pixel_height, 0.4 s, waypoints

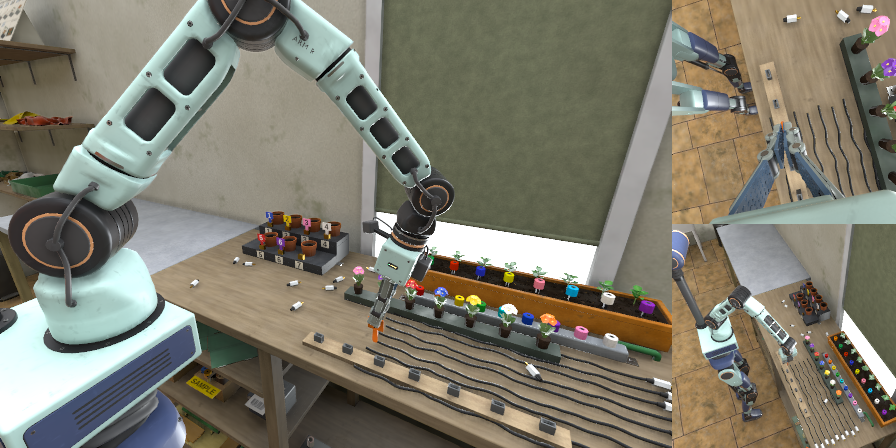R 81 396 536, -24 96 14, 49 -1 87, 2. Base. Camera 516, 0 35 94, 100 1 0

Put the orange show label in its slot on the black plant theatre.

R344275136502500500498 B500500500
